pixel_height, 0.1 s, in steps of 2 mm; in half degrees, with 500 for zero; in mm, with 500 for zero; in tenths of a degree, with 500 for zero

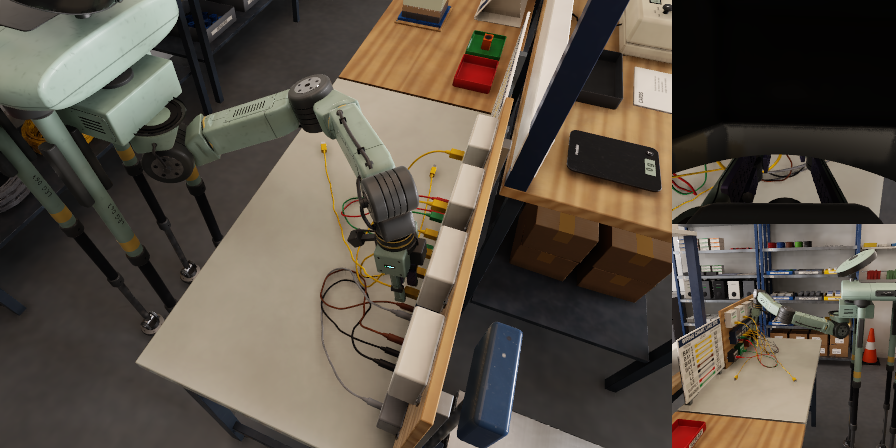R 126 692 385, 20 98 -7, -36 0 -93, 28. Base. Camera 1664, 0 79 61, 100 0 0

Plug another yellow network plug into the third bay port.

R395277494500492500500 B500500500
